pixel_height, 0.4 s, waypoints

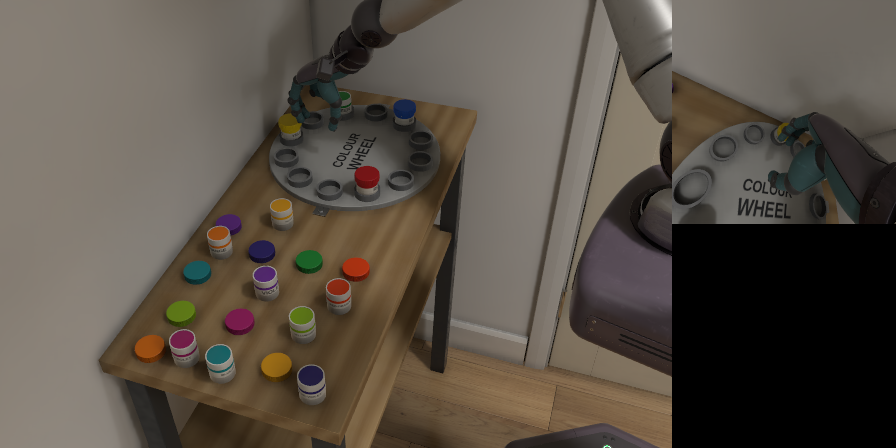R -64 759 1137, 0 100 0, -83 0 56, 48, tips 15 15 124, 24 78 125, 7 78 125, -10 40 66, -21 39 60. Base. Camera 848, -3 66 75, 100 4 0

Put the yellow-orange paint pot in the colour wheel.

R282178082500500500500t500500500m500501500r500500500l500500500 B500500500
